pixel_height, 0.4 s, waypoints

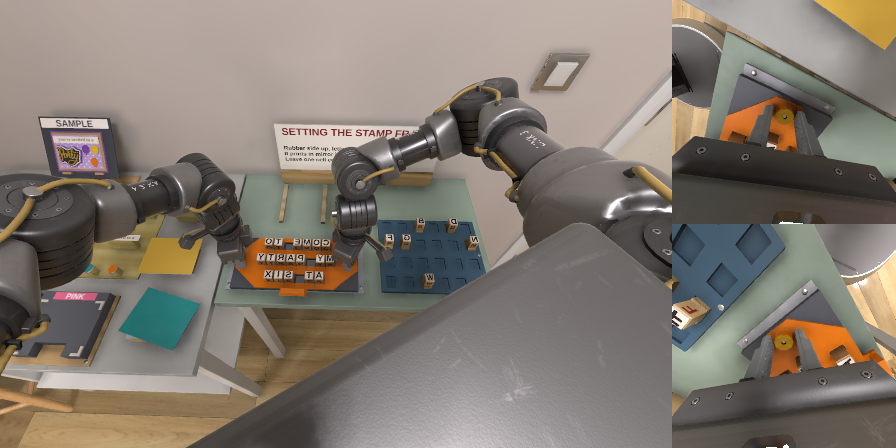R 37 683 360, 0 100 0, -48 0 -88, 32. L -238 682 368, 0 100 0, -20 0 98, 31. Base. Head -28 55. Camera 717, 0 82 57, 100 0 0

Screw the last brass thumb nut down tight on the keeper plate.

R350259034500387500500 L240256035500387500500 B500500500 E501500
